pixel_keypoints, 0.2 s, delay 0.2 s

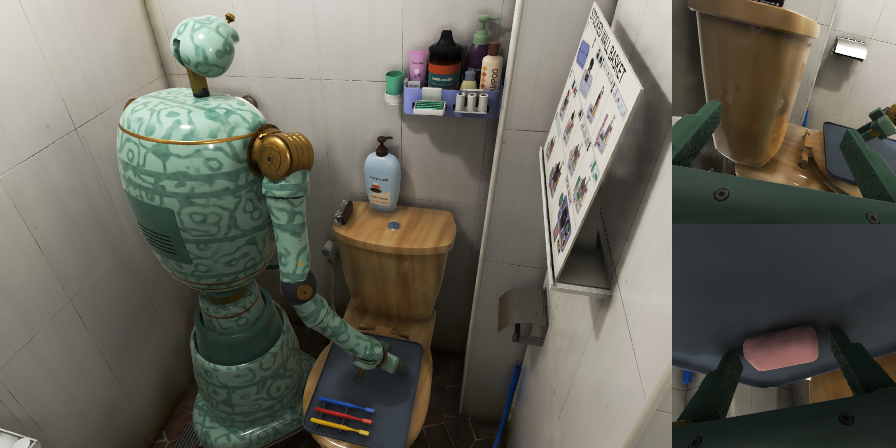R 167 421 1438, 42 37 83, -79 -31 53, 78. L -174 102 1597, 99 1 -14, -12 61 -78, 106. Base. Camera 1228, -7 -80 -60

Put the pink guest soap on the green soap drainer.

R540695500561710508545697493 L414542500444562500452525500
